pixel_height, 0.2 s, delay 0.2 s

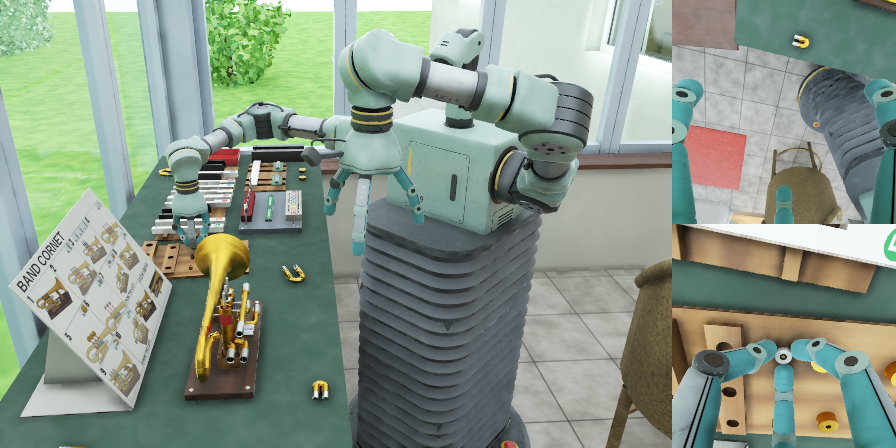R -382 706 1384, 0 100 0, 96 0 -28, 16, tips 0 -16 147, 14 8 147, -14 8 147. L 51 374 800, 0 100 0, -73 0 69, 142, tips 0 82 147, 71 -41 147, -71 -41 147. Base. Camera 735, 0 43 90, 100 0 0

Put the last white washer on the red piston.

R193242025500500500484t500507498i492495496m507496497 L368221361 B500500500
